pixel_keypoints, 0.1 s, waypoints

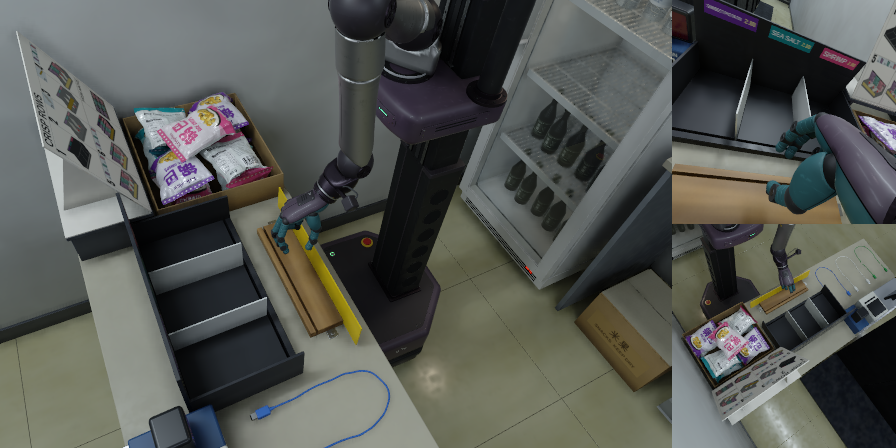R -87 49 1153, -9 81 58, -98 4 -20, 37, tips 15 21 124, 24 73 125, 7 73 125, -10 40 66, -21 39 60. Base. Camera 1896, 8 -63 -77

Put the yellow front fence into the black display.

R473457523487516529462527522t500500500i500500500m500500500r500500500l500500500 B500500500
